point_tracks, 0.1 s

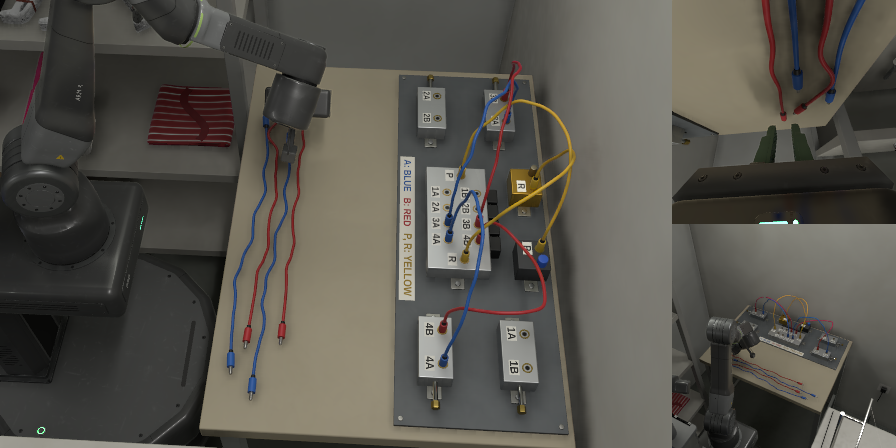R -61 -226 1493, 4 -17 99, -100 -6 3, 21. Base. Camera 1948, 0 -57 -82
0: (296.1, 101.5, 1.375)
1: (313.0, 100.8, 1.492)
2: (291.0, 99.6, 1.493)
base: (0.000, 0.000, 0.000)

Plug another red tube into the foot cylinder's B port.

0: (296.0, 104.1, 1.380)
1: (313.0, 103.1, 1.497)
2: (291.2, 101.9, 1.499)
